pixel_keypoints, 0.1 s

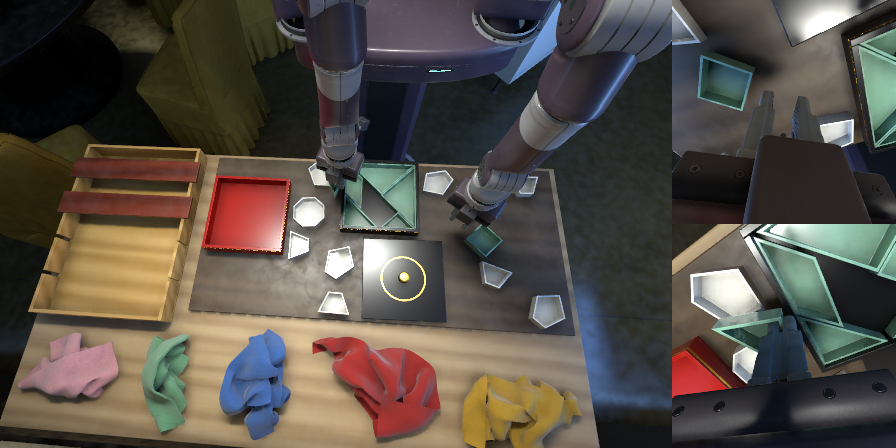R 11 -104 839, 2 33 95, 92 35 -14, 2. L 286 -13 784, 3 33 94, -78 -58 23, 22. Base. Camera 1645, -3 -34 -94

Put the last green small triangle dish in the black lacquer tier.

R530412494524445495530450494 L669473498638494498653513497 B500500500
